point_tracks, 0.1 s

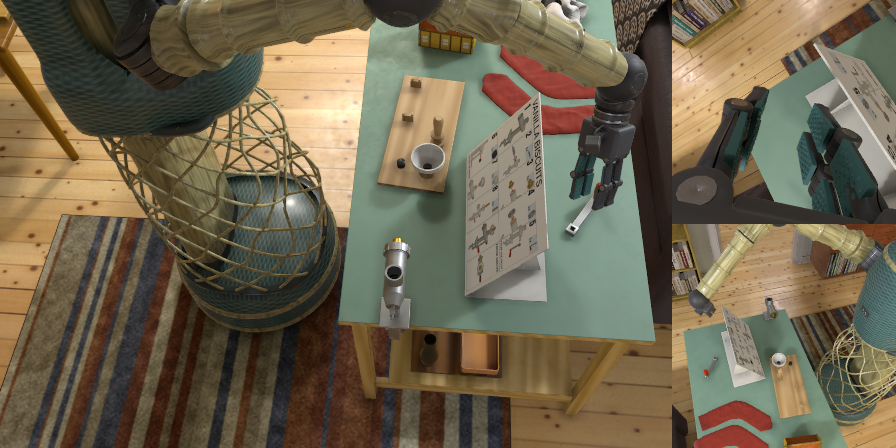R 495 -59 1336, -3 87 50, -56 -43 71, 40. Base. Camera 1489, -9 -50 -86
0: (605.4, 134.3, 1.277)
1: (604.6, 198.5, 1.315)
2: (578.9, 186.2, 1.358)
base: (0.000, 0.000, 0.000)

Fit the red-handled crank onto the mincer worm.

0: (605.1, 136.9, 1.318)
1: (605.6, 194.5, 1.375)
2: (580.8, 180.7, 1.413)
